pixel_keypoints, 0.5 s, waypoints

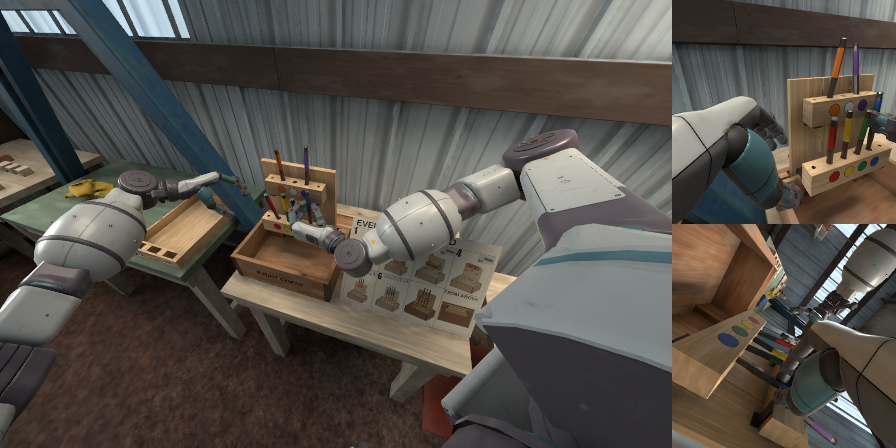R -87 -50 716, -7 -71 70, -100 7 -4, 8, tips 22 44 153, 29 72 154, 6 72 154. L -337 -74 763, 63 52 57, -37 85 -37, 69, tips 21 -13 153, 30 -102 154, 6 -103 154. Base. Head -32 44. Camera 735, 0 -72 -69

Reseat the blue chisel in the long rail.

R474524523475482521470483522t500507498i500494498m500498499 L367433501393484498409449503t500500500i500500500m500499500 B500500500
